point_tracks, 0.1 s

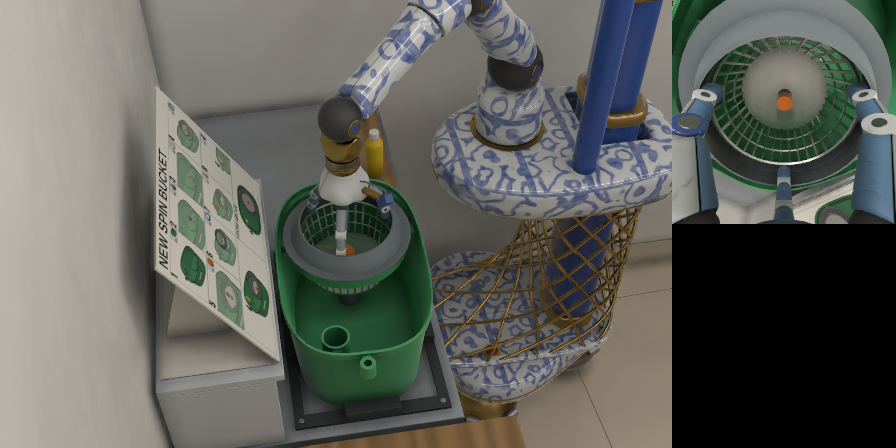R 19 3 1627, 5 69 72, -92 32 -24, 142, tips 0 -78 148, 69 40 147, -71 41 147. Base. Camera 1386, -4 -69 -72
0: (342.6, 177.0, 1.541)
1: (385.4, 210.9, 1.647)
2: (304.4, 239.0, 1.608)
3: (0.000, -0.078, 0.148)
4: (0.069, 0.040, 0.147)
5: (-0.071, 0.041, 0.147)
base: (0.000, 0.000, 0.000)

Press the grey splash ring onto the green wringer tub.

0: (343.3, 175.5, 1.540)
1: (385.5, 210.2, 1.646)
2: (304.5, 237.7, 1.606)
3: (0.000, -0.077, 0.146)
4: (0.073, 0.041, 0.144)
5: (-0.073, 0.042, 0.144)
